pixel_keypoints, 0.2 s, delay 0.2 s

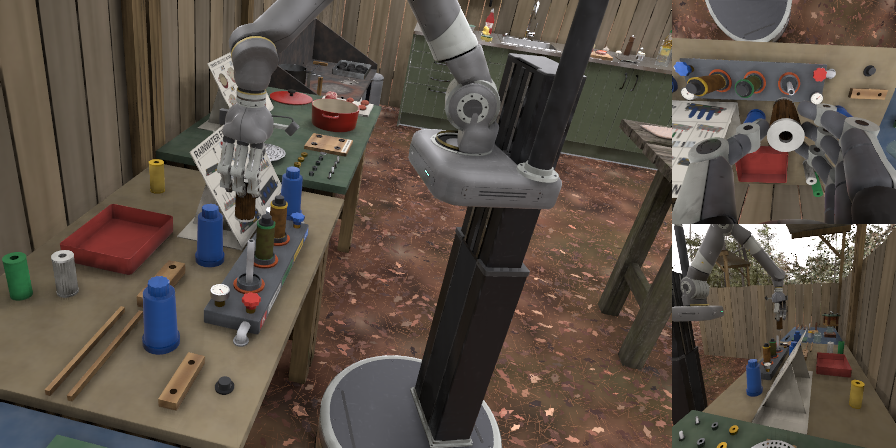R -195 -94 1177, -13 87 48, -20 45 -87, 42, tips 0 -32 175, 30 26 177, 0 33 179, -30 25 178. Base. Camera 813, 12 -87 -48

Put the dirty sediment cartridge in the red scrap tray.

R396363541399432533391444546t500504499i500500500m500491498r500500500 B500500500
